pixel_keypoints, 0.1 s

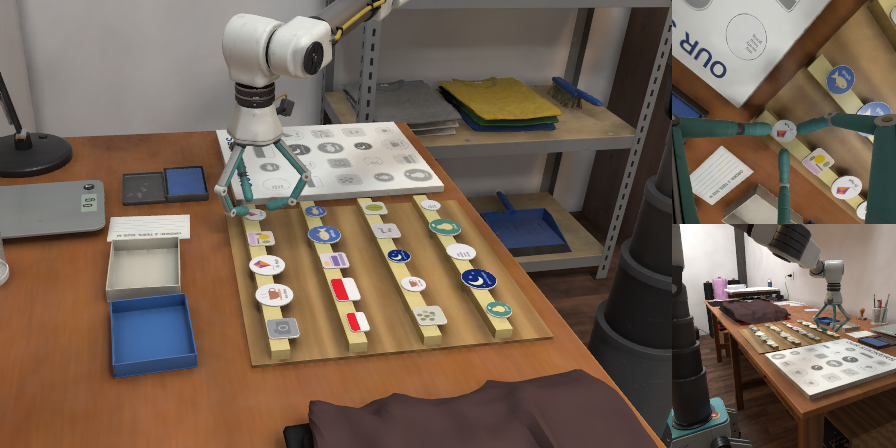R -133 -8 1240, -6 86 50, 45 47 -76, 36, tips 0 -25 167, 21 13 168, -21 12 168. Base. Camera 636, 6 -86 -50

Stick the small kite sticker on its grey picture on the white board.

R418393500411480502425506499t500500500i500500500m500500500 B500500500
